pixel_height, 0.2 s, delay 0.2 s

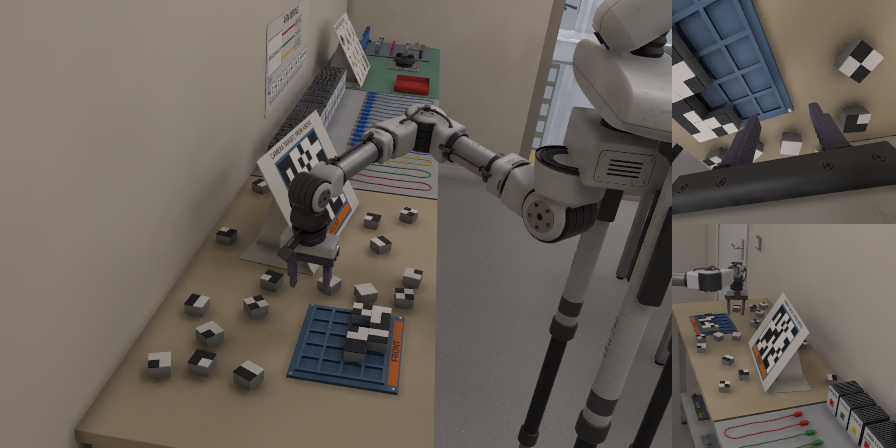R 0 726 1102, 5 99 13, -96 1 27, 60. Base. Camera 818, 3 47 88, 100 -7 0

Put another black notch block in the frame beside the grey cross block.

R277259084511511498500
